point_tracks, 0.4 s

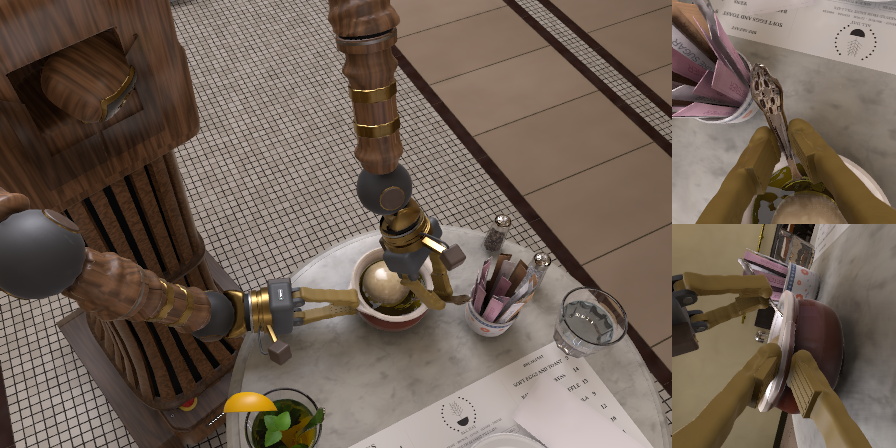R 20 120 894, 99 -7 15, -8 58 81, 7. L 151 105 868, 42 73 53, -54 68 -50, 9. Camera 863, 3 -58 -82
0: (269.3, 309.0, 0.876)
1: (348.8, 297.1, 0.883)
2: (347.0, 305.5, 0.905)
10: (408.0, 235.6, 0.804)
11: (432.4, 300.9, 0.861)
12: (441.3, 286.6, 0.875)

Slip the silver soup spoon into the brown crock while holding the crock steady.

0: (269.2, 308.9, 0.875)
1: (348.6, 298.0, 0.885)
2: (347.2, 304.4, 0.902)
10: (408.4, 235.7, 0.803)
11: (429.3, 306.0, 0.856)
12: (444.4, 281.7, 0.880)
